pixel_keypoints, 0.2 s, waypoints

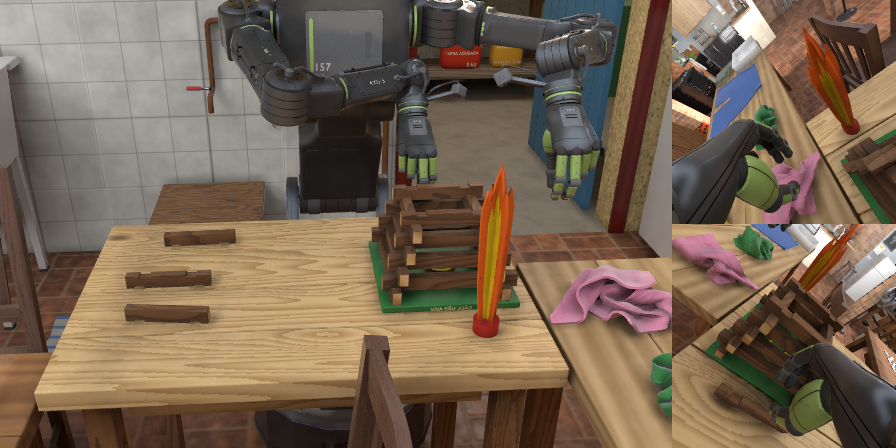R 179 -82 1480, 1 89 47, 9 46 -88, 26, tips 15 26 124, 24 68 125, 6 68 125, -10 41 65, -21 40 59. L 377 -64 1228, 1 88 47, -7 -47 88, 30, tips 15 -24 124, 24 -69 125, 6 -70 125, -10 -40 66, -22 -40 59. Base. Camera 733, -1 -89 -46

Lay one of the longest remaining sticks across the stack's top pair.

R586392521582466518585477523t499500500i500500500m500499500r500499501l500499501 L726342499713433497722450501t500499500i500500500m500500500r500500499l501500500 B500500500
